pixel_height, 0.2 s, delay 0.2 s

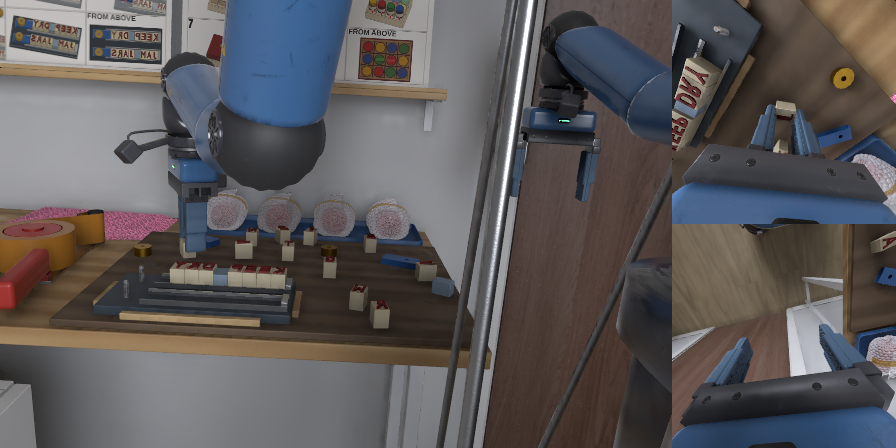R 335 152 853, 0 100 0, -100 0 6, 94. L -194 241 783, 0 100 1, -45 0 89, 25. Base. Camera 288, 1 25 97, 100 -6 0

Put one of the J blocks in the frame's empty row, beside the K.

R547189137 L195219080500482500487 B500500500
